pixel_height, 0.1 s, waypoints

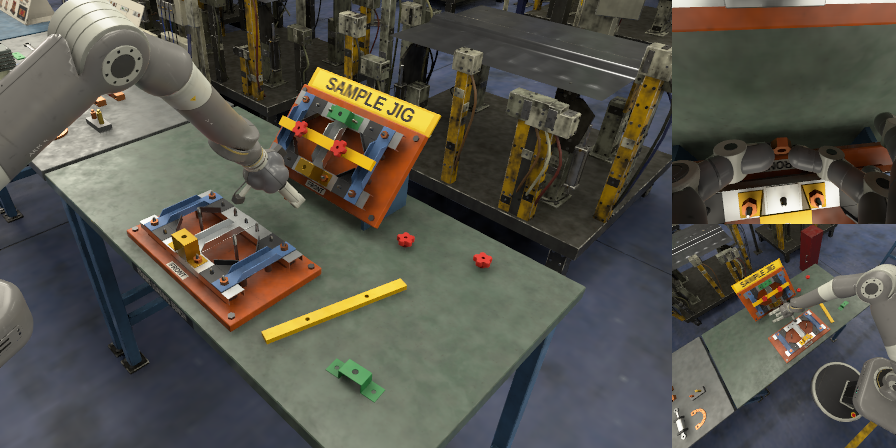R -113 741 1108, 33 82 47, -67 -14 72, 12, tips 0 -21 158, 30 95 176, 0 14 161, -30 95 176. Base. Camera 812, 1 60 80, 100 -1 0

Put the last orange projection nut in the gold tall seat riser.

R281191085500519500488t500505498i500502499m500493496r500502499 B500500500
